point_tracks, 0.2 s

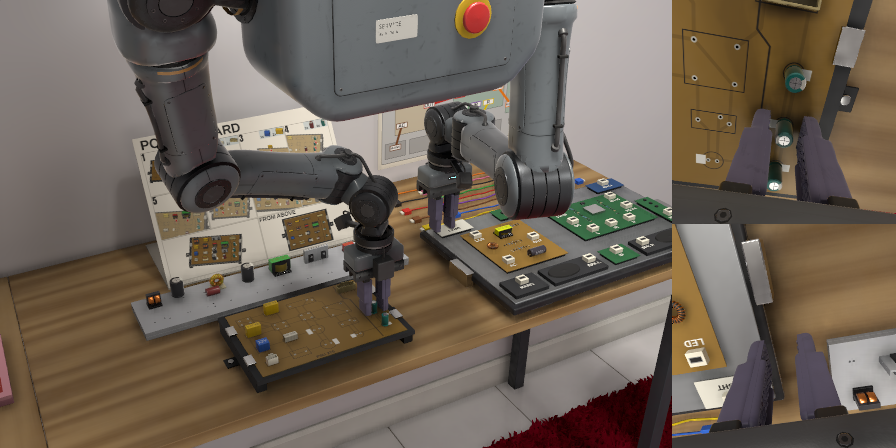R 208 -3 1535, 2 87 49, -90 23 -38, 22. L 68 143 1403, 2 87 49, 90 -23 37, 23. Base. Camera 840, -2 -87 -49
0: (444.1, 165.6, 1.476)
1: (450.3, 218.9, 1.543)
2: (432.1, 223.8, 1.527)
10: (372.7, 245.5, 1.344)
11: (383.3, 299.8, 1.410)
12: (362.1, 306.2, 1.395)
base: (0.000, 0.000, 0.000)

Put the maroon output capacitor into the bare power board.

0: (444.1, 165.6, 1.476)
1: (450.2, 218.9, 1.543)
2: (432.1, 223.8, 1.527)
10: (372.5, 237.0, 1.337)
11: (383.1, 292.2, 1.403)
12: (361.8, 298.6, 1.387)
